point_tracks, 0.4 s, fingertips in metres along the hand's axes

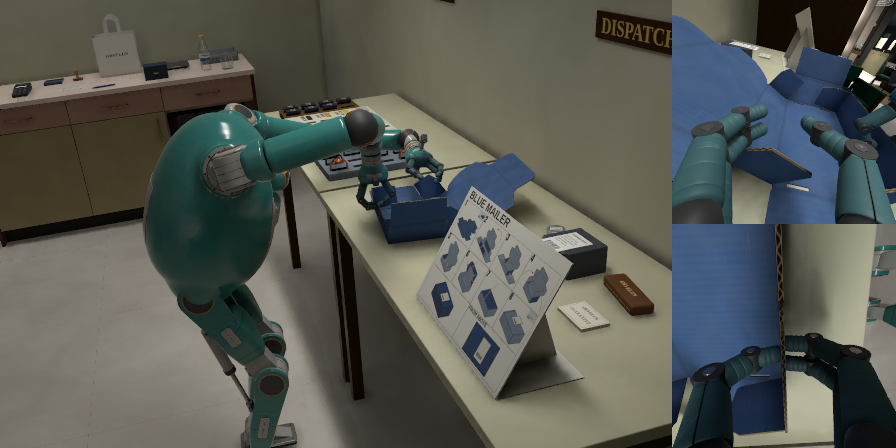R 123 -48 2104, 12 90 42, -99 16 -6, 0, tips 0 -10 129, 12 5 130, -12 5 130. L 288 -147 2143, 18 58 -79, -98 0 -22, 36, tips 0 27 145, 12 -26 147, -12 -26 147. Base. Camera 879, -9 -91 -41
0: (371.6, 170.6, 2.053)
1: (378.5, 206.8, 2.104)
2: (372.1, 207.8, 2.103)
3 thumb: (0.000, -0.010, 0.129)
4 index: (0.012, 0.005, 0.130)
5 middle: (-0.012, 0.005, 0.130)
10: (417.2, 156.1, 2.239)
11: (419.1, 175.6, 2.137)
12: (436.1, 175.9, 2.150)
13 thumb: (0.000, 0.027, 0.145)
14 index: (0.012, -0.026, 0.147)
15 middle: (-0.012, -0.026, 0.147)
base: (0.000, 0.000, 0.000)

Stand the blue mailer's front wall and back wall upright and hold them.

0: (371.7, 171.3, 2.054)
1: (378.4, 207.5, 2.105)
2: (372.0, 208.5, 2.103)
3 thumb: (0.000, 0.007, 0.117)
4 index: (0.012, -0.008, 0.121)
5 middle: (-0.012, -0.008, 0.121)
10: (405.4, 156.3, 2.235)
11: (406.8, 177.1, 2.136)
12: (424.2, 175.3, 2.144)
